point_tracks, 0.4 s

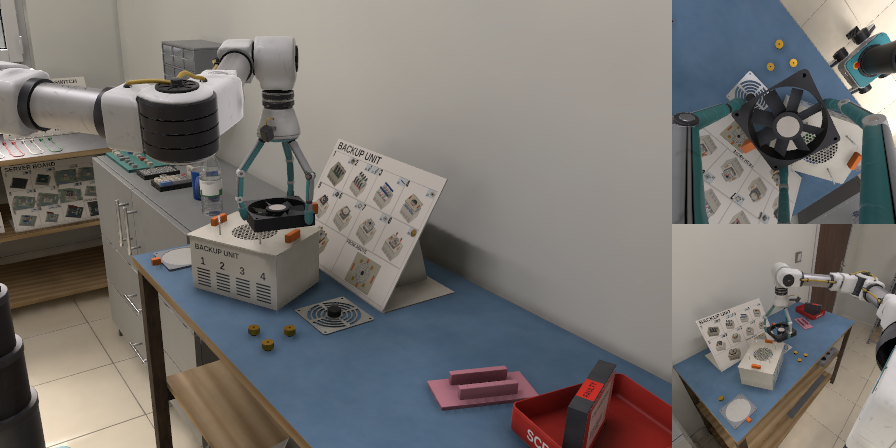R -108 -27 1307, -1 94 34, -76 -23 61, 132, tips 0 -73 200, 60 35 200, -64 37 199. Base. Camera 1463, 1 -94 -35
0: (278.4, 149.3, 1.266)
1: (308.3, 217.7, 1.261)
2: (253.2, 201.2, 1.353)
3: (0.000, -0.073, 0.200)
4: (0.060, 0.035, 0.200)
5: (-0.064, 0.037, 0.199)
base: (0.000, 0.000, 0.000)

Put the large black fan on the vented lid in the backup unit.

0: (257.1, 138.8, 1.357)
1: (290.9, 196.6, 1.391)
2: (227.0, 193.4, 1.406)
3: (-0.001, -0.049, 0.201)
4: (0.036, 0.020, 0.200)
5: (-0.034, 0.014, 0.199)
